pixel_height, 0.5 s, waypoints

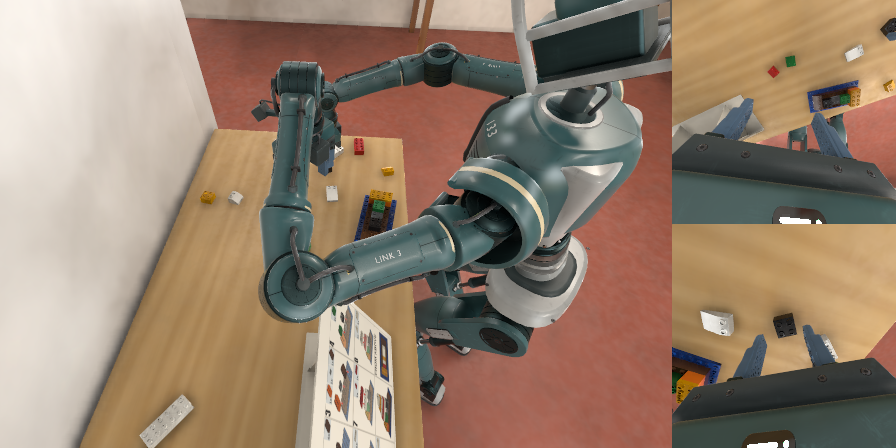R -20 758 842, 0 100 -1, -45 1 90, 52. L -48 512 498, 0 100 1, 65 -1 76, 82. Base. Camera 815, 1 79 61, 100 -2 0

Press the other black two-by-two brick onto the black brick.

R324158047501500501500 L307180303500500501501 B500500500
